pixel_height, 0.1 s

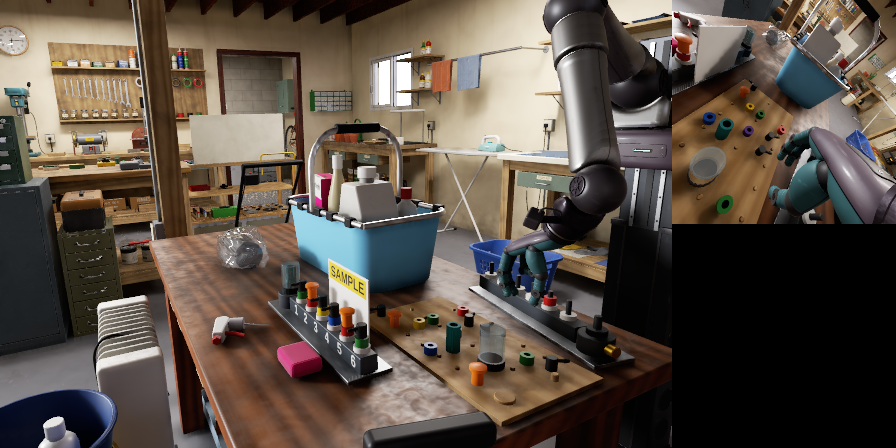R 334 320 782, 0 100 1, -43 -1 90, 36, tips 15 21 124, 24 72 125, 6 72 126, -10 40 66, -22 39 59. Base. Camera 435, -1 22 97, 100 3 0

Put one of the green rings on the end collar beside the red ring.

R528305109499508500499t500500500i500500500m500500500r500500500l500500500 B500500500
